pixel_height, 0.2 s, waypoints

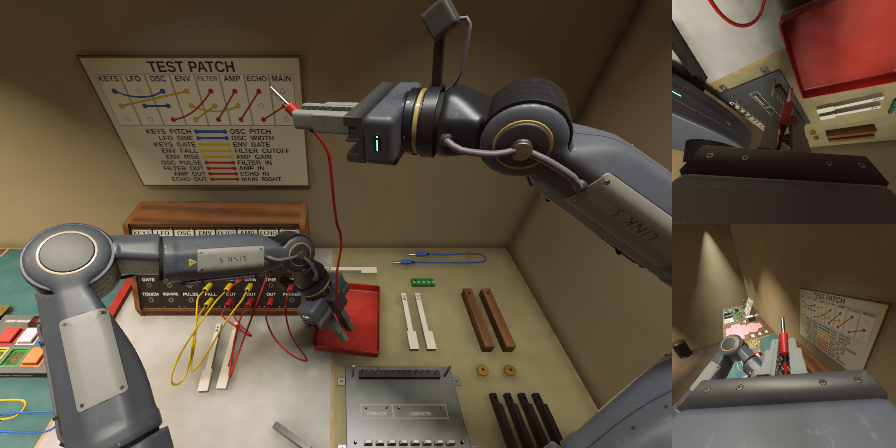R -33 146 353, -90 13 43, 43 0 90, 12. L 20 605 326, 46 85 -27, 50 0 86, 15. Base. Head 0 42. Camera 746, 0 67 74, 100 0 0

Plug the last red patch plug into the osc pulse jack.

R307115601500500500488 L344330141500500500500 B500500500 E499500
